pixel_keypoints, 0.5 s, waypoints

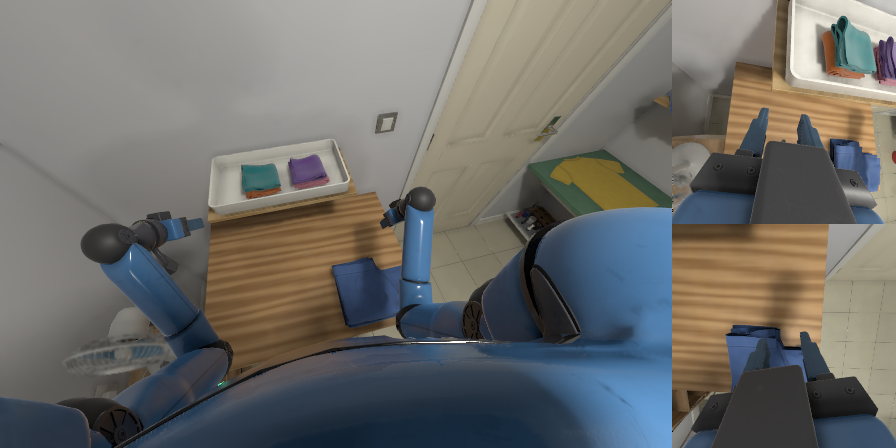R 198 -8 826, -14 25 96, 91 -35 23, 45. L -416 3 639, 2 -15 99, 98 -19 -5, 43. Base. Camera 1749, 0 -55 -84

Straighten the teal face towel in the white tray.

R566480500 L328544555368533550347536543 B500500500
